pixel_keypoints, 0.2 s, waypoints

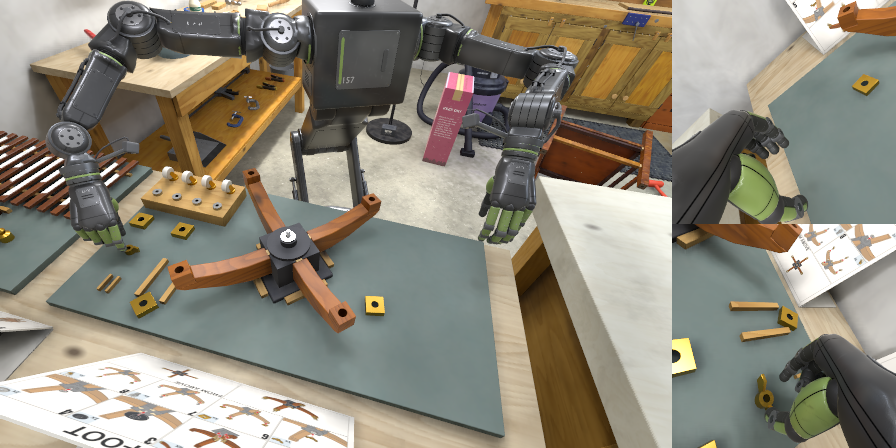R -486 34 712, -6 69 72, 45 66 -60, 20, tips 15 22 124, 15 71 125, 6 44 74, -10 40 66, -21 39 60. L 306 -1 646, -6 70 71, 26 -68 69, 59, tips 15 -10 124, 21 -83 125, 4 -84 125, -12 -84 122, -27 -83 111. Base. Camera 1385, 7 -69 -72

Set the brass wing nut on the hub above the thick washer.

R266469523290519517291534523t500502500i500498500m500500500r499500500l500500499 L673428500645478503648520496t500500500i500500500m500500500r500500500l499496498 B500500500
